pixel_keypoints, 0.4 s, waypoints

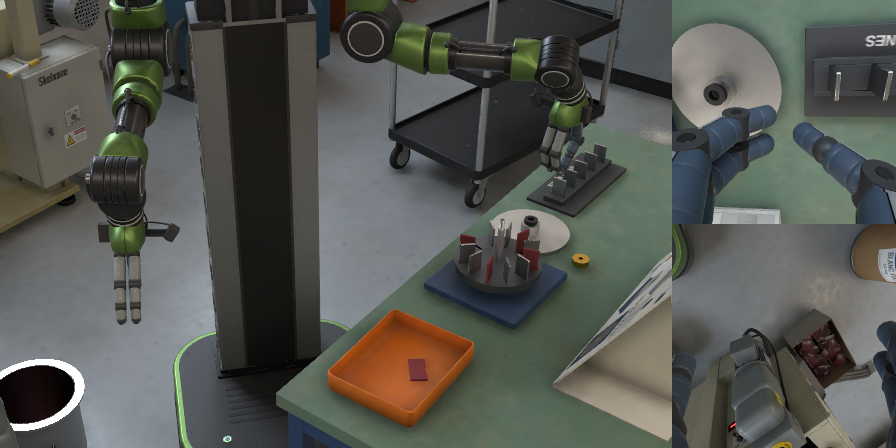R -340 123 1642, 1 95 31, 11 30 -95, 126, tips 0 -75 146, 12 74 147, -12 74 147. L 438 -117 1915, -5 87 49, 73 -30 61, 12, tips 0 15 145, 12 -14 146, -12 -14 146. Base. Camera 1084, 0 -83 -55

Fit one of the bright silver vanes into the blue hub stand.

R292506500301584500293633500i500500500m500500500 L731327531724406532716415529t500500500i500500500m500500500 B500500500
